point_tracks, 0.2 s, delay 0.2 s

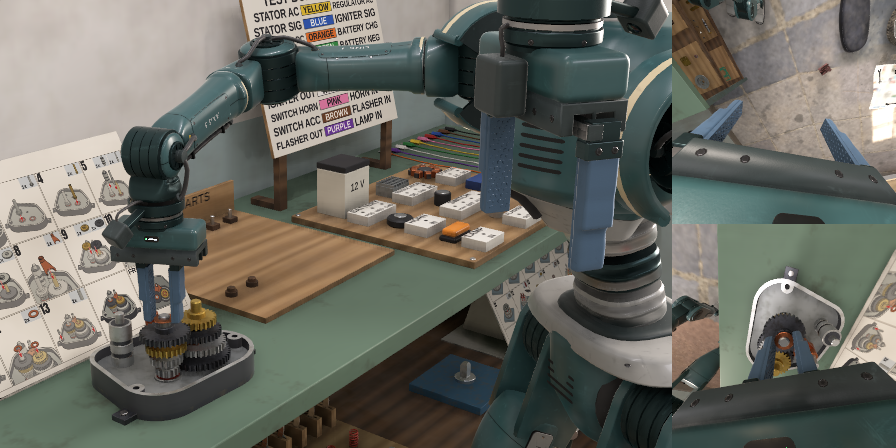R -220 111 1247, 0 94 33, -99 -6 16, 25. L 136 -2 662, 0 94 33, 33 31 -89, 110. Base. Camera 635, 0 -94 -33
0: (156.6, 221.3, 1.208)
1: (179.4, 311.3, 1.244)
2: (145.5, 308.8, 1.251)
10: (549.6, 41.7, 0.623)
11: (590.1, 252.4, 0.604)
12: (491.5, 192.3, 0.720)
base: (0.000, 0.000, 0.000)

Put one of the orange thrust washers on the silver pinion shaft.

0: (157.1, 227.6, 1.211)
1: (170.6, 316.6, 1.249)
2: (155.2, 315.4, 1.252)
